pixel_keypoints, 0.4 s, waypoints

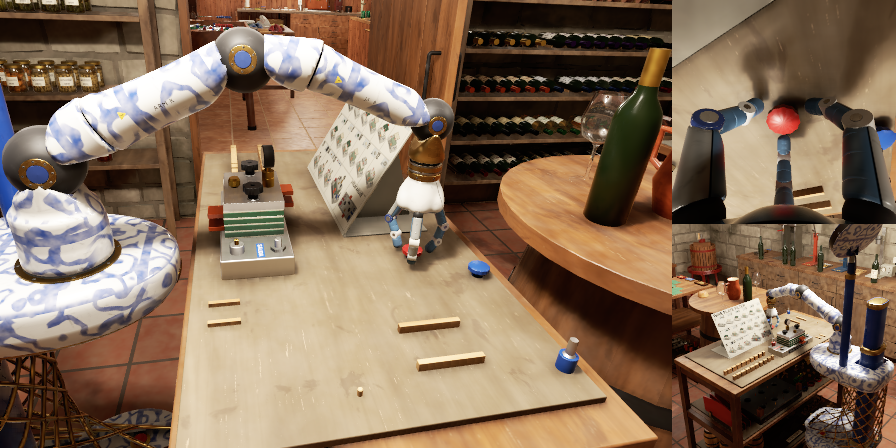R 151 46 910, -5 89 45, 74 34 -58, 54, tips 0 -35 147, 30 18 147, -31 18 147. Base. Camera 479, 4 -89 -45

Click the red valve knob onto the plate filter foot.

R584450500564526494588541506t500511500i492496500m509495500 B500500500
